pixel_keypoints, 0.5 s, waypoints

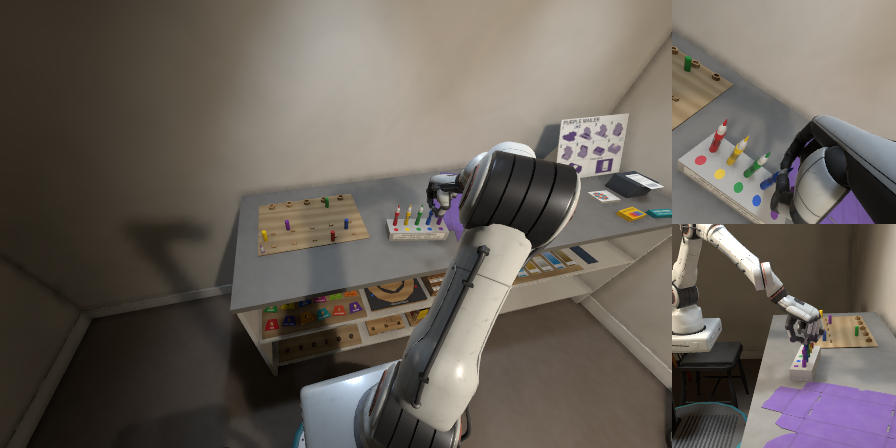R 369 -54 924, 0 70 71, -7 -71 70, 1, tips 24 49 154, 26 78 157, 9 64 89, -14 60 80, -31 60 72. Base. Camera 1520, 0 -72 -69

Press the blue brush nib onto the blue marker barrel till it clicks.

R604446510594484514593482506t501510496i501490495m500500500r500501499l501499500 B500500500
